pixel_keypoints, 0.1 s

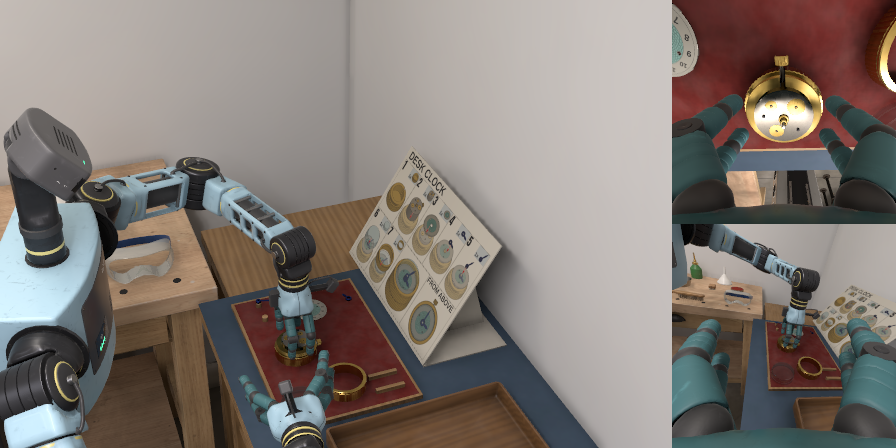R -77 245 1458, -19 -49 85, 96 -29 5, 112, tips 19 -66 131, 19 66 131, -19 66 131, -19 -66 131. L -84 227 1855, -1 83 56, 31 53 -79, 75, tips 19 45 131, 19 -45 131, -19 -45 131, -19 45 131. Base. Camera 1277, 0 -83 -56

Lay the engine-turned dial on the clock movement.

R463804500412747500490710500 L458581498466672500452632496t500501500i500500500m500500500r500500500 B500500500
